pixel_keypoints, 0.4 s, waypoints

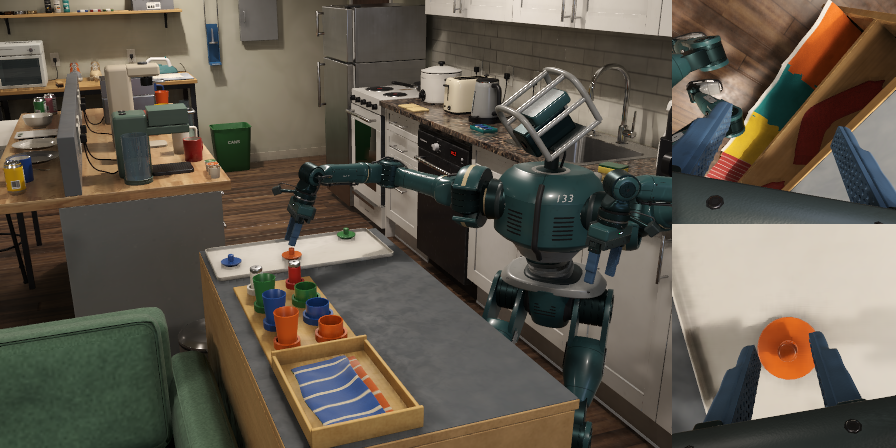R -137 46 2180, -31 93 21, -29 -30 91, 40. L 596 113 1629, -10 94 32, -75 14 -64, 80. Base. Camera 811, -2 -95 -32

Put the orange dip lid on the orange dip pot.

R467479505457538507453529503 B500500500
